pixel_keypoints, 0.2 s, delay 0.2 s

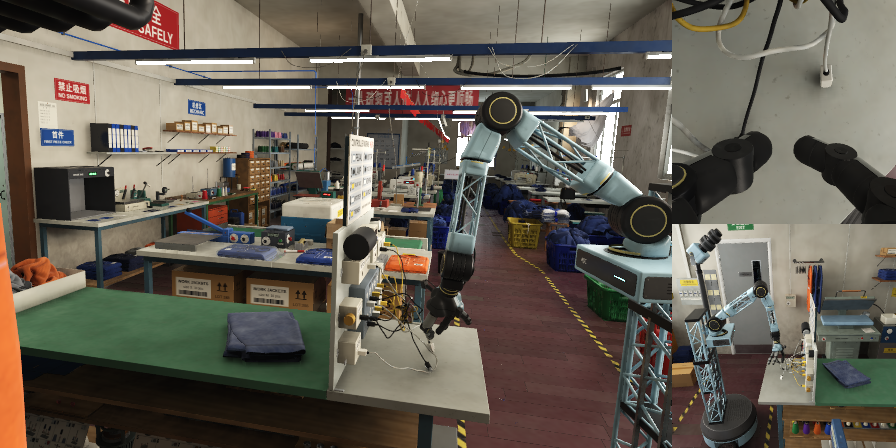R 326 351 1569, -11 82 56, 82 -25 52, 16, tips 0 -21 175, 30 120 161, 0 18 177, -30 123 159. Base. Camera 702, 3 -99 -15

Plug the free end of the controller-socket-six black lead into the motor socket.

R596634514584675515594668516t500498501i500505496m500503501r500503497 B500500500
